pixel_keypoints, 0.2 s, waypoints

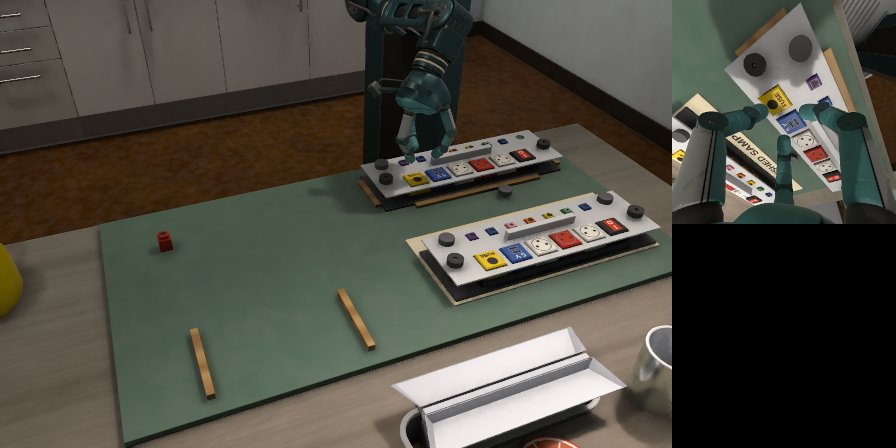R 164 -144 1176, 3 83 56, 68 -43 59, 43, tips 0 -30 152, 25 15 152, -25 15 152. Base. Camera 1457, -1 -79 -61

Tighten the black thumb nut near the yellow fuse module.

R571308488561405486573382497t500500500i500500500m500501500 B500500500
